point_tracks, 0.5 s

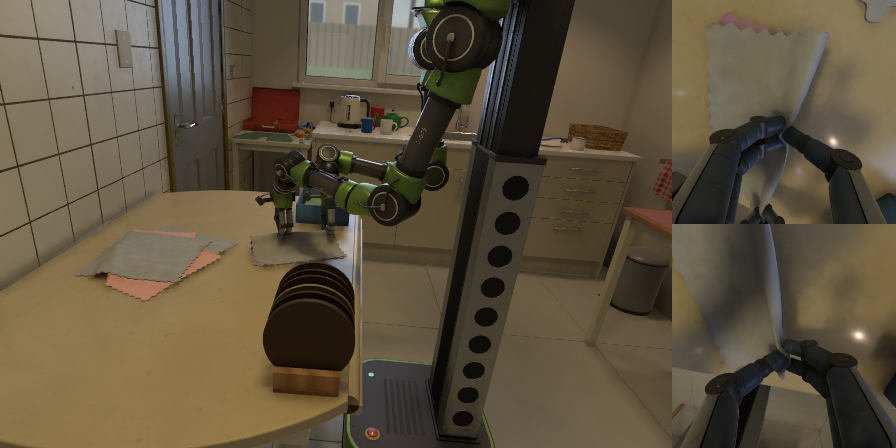R -26 20 1354, -6 95 32, -22 -32 92, 0, tips 0 -7 142, 12 7 145, -12 7 145. L -170 29 1305, -4 95 30, -45 -29 85, 0, tips 0 6 142, 12 -7 144, -12 -6 144. Base. Camera 1342, 6 -93 -36
0: (329.0, 193.7, 1.316)
1: (327.8, 230.2, 1.345)
2: (326.5, 228.1, 1.363)
3: (0.000, -0.007, 0.142)
4: (0.012, 0.007, 0.145)
5: (-0.012, 0.007, 0.145)
10: (281.0, 195.3, 1.269)
11: (280.0, 231.3, 1.314)
12: (282.2, 233.2, 1.297)
13: (0.000, 0.006, 0.142)
14: (0.012, -0.007, 0.144)
15: (-0.012, -0.006, 0.144)
base: (0.000, 0.000, 0.000)

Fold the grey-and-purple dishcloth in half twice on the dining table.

0: (326.5, 197.7, 1.347)
1: (325.4, 233.5, 1.372)
2: (324.3, 231.6, 1.391)
3: (0.000, 0.009, 0.133)
4: (0.012, -0.007, 0.139)
5: (-0.012, -0.005, 0.139)
10: (279.3, 199.4, 1.299)
11: (278.9, 234.7, 1.342)
12: (280.7, 236.6, 1.325)
13: (0.000, -0.009, 0.134)
14: (0.012, 0.005, 0.139)
15: (-0.012, 0.006, 0.138)
